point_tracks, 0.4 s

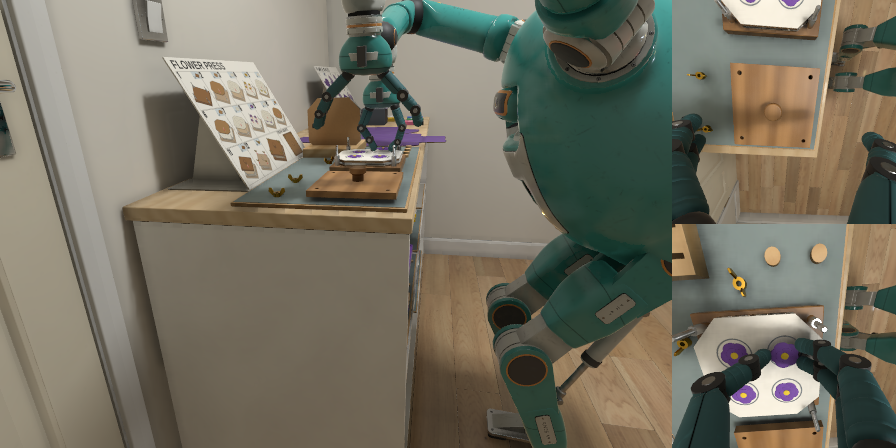R 114 -192 982, 6 94 34, 97 2 -24, 26, tips 0 -23 145, 12 20 146, -12 21 147. L 56 -180 736, 6 91 42, 97 4 -22, 126, tips 0 91 135, 12 -90 136, -12 -90 136. Base. Camera 1016, -4 -94 -34
0: (380.8, 91.6, 0.942)
1: (372.5, 143.9, 0.988)
2: (391.6, 143.4, 0.977)
3: (0.000, -0.023, 0.145)
4: (0.012, 0.020, 0.146)
5: (-0.012, 0.021, 0.147)
10: (364.0, 52.1, 0.685)
11: (406.9, 123.1, 0.720)
12: (326.9, 124.5, 0.752)
13: (0.000, 0.091, 0.135)
14: (0.012, -0.090, 0.136)
15: (-0.012, -0.090, 0.136)
base: (0.000, 0.000, 0.000)

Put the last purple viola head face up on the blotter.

0: (380.7, 91.7, 0.941)
1: (371.1, 143.9, 0.989)
2: (392.9, 143.4, 0.976)
3: (0.000, -0.025, 0.145)
4: (0.012, 0.023, 0.146)
5: (-0.012, 0.025, 0.147)
10: (364.0, 52.3, 0.685)
11: (406.9, 123.3, 0.720)
12: (326.9, 124.6, 0.752)
15: (-0.012, -0.091, 0.135)
